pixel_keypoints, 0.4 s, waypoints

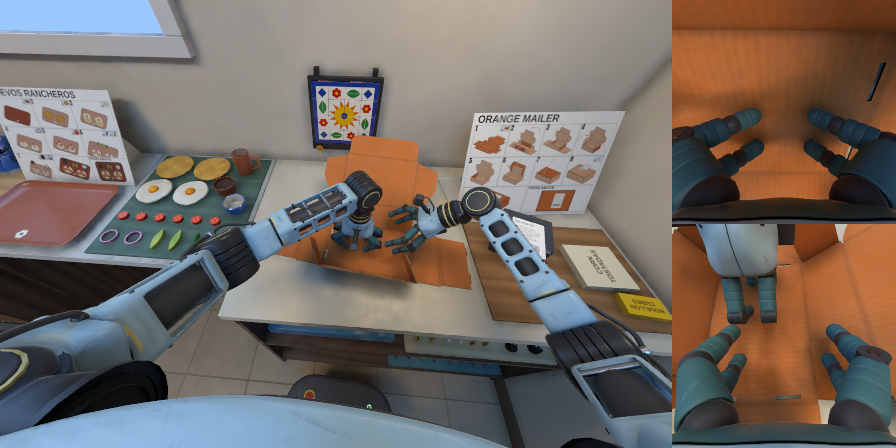R 166 21 656, -71 29 64, 23 -76 60, 89, tips 18 -53 131, 19 52 131, -19 52 131, -19 -53 131. L 58 62 687, 0 61 79, -98 -16 13, 40, tips 19 28 113, 19 -28 112, -19 -28 113, -19 28 113. Base. Head 8 52. Camera 578, 0 -62 -79

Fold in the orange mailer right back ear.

R630500436581545439583493452t500501500i500501500m500501500r500499500 L521498519506531517530537515t500505504i500490504m500492503r500505503 B500500500 E499500
